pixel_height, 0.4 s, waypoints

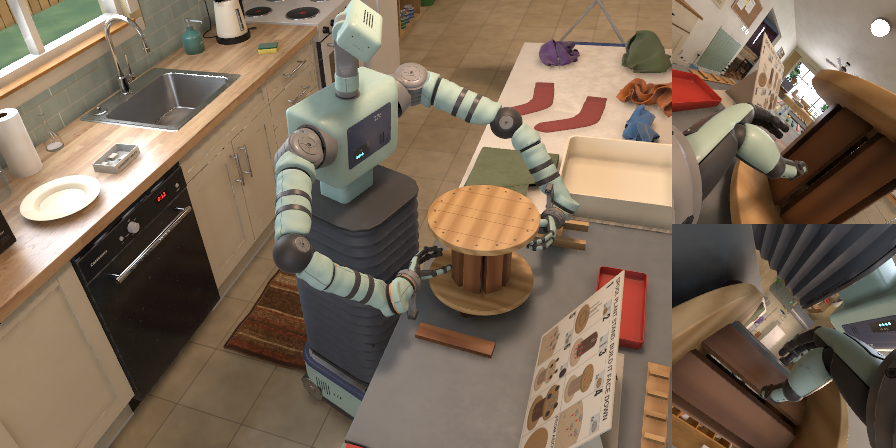R 165 1089 1244, 96 0 27, -27 0 96, 48, tips 13 9 105, 18 70 106, 3 70 105. L 392 1087 1309, -96 -1 -28, -28 0 96, 48, tips 13 -9 104, 18 -70 105, 4 -70 105. Base. Camera 1234, -7 60 80, 99 11 0

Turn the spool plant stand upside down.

R454255145499499500501t500499499i500500500m500501500 L508240145500501498500t499500500m500500501 B500500500
